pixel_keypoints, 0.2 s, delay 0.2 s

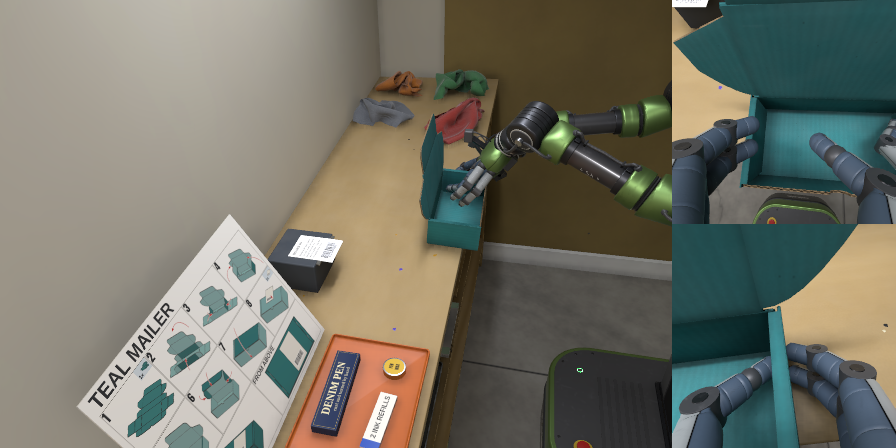R 300 -102 1456, -68 39 62, 33 -59 74, 5, tips 0 -13 143, 12 9 146, -12 9 146. L 281 -72 1259, -51 65 56, 30 -47 83, 45, tips 0 32 146, 12 -30 147, -12 -31 146. Base. Camera 1674, -10 -81 -58

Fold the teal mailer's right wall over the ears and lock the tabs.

R644408505605442507606436503t500512495i500491496m500488495 L661406458620453468604455422t500530500i500470500m500470500 B500500500
